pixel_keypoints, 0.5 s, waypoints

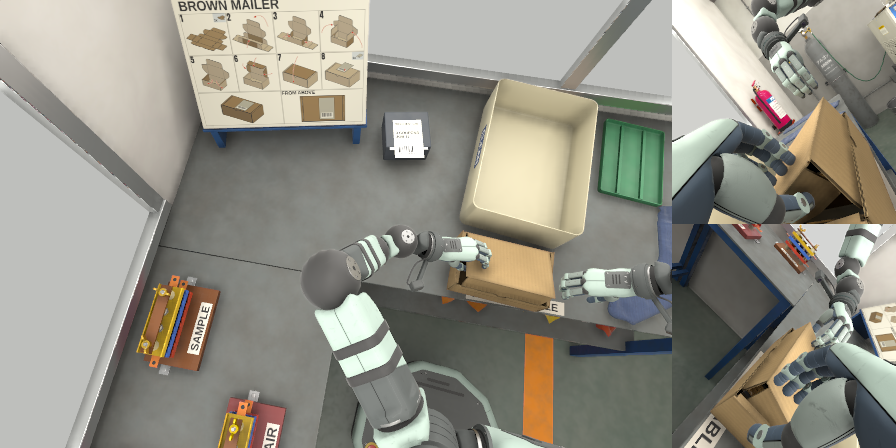R 513 154 851, -5 40 91, -98 -21 4, 40, tips 13 13 104, 18 65 105, 3 66 105, -11 66 102. L 314 96 919, 55 44 70, -83 30 47, 28, tips 12 -20 104, 17 -61 105, 4 -60 105, -11 -58 102. Base. Camera 1827, 0 -33 -94

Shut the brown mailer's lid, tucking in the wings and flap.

R783581499760610498729600499t500500500i500500500m500500500r500500500 L620534485608563507641558507t501513500i500486499m499486500r500486501 B500500500
